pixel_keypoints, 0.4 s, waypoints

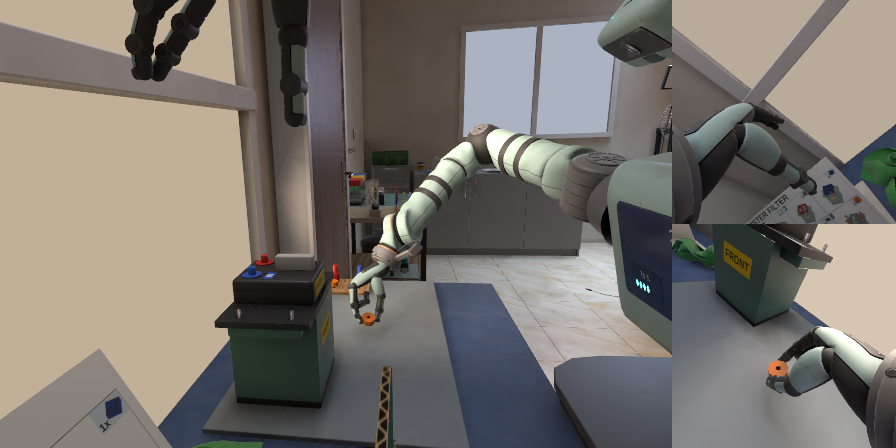R 65 189 824, 9 98 -16, -99 7 -11, 10, tips 13 23 104, 13 55 105, 5 38 53. L -72 -88 263, -30 92 26, 94 33 -7, 81, tips 13 10 103, 18 -89 104, 3 -90 105. Base. Camera 413, -4 -98 -22

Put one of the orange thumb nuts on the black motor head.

R522564548535644503526646504t501511497i502489497m500500500 L435079499 B500500500
